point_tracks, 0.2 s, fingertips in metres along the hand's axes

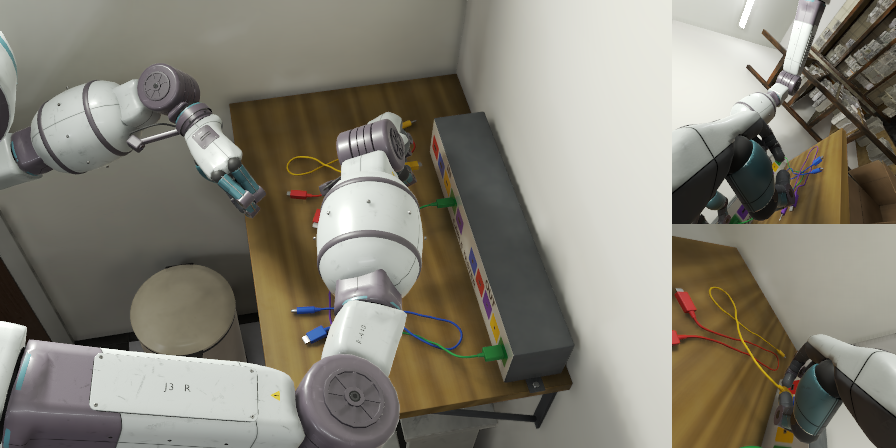R 129 -102 1462, 50 42 76, -14 -82 55, 1, tips 24 43 133, 28 71 135, 9 56 79. L -138 -19 1359, 52 77 37, -39 -17 91, 6, tips 24 -39 133, 26 -77 135, 9 -55 93. Base. Camera 1205, -1 -59 -81
0: (376.1, 131.5, 1.371)
1: (408.6, 170.1, 1.456)
2: (406.4, 161.0, 1.468)
3 thumb: (0.024, 0.043, 0.133)
4 index: (0.028, 0.071, 0.135)
5 middle: (0.009, 0.056, 0.079)
10: (209.7, 153.0, 1.315)
11: (249.0, 210.2, 1.371)
12: (253.7, 212.8, 1.347)
13 thumb: (0.024, -0.039, 0.133)
14 index: (0.026, -0.077, 0.135)
15 middle: (0.009, -0.055, 0.093)
base: (0.000, 0.000, 0.000)

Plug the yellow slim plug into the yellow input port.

0: (388.3, 144.7, 1.374)
1: (419.8, 182.5, 1.459)
2: (417.5, 173.6, 1.470)
3 thumb: (0.025, 0.048, 0.131)
4 index: (0.028, 0.064, 0.132)
5 middle: (0.009, 0.056, 0.078)
10: (209.8, 152.9, 1.315)
11: (249.1, 210.1, 1.371)
12: (253.7, 212.6, 1.348)
13 thumb: (0.024, -0.040, 0.133)
14 index: (0.027, -0.077, 0.136)
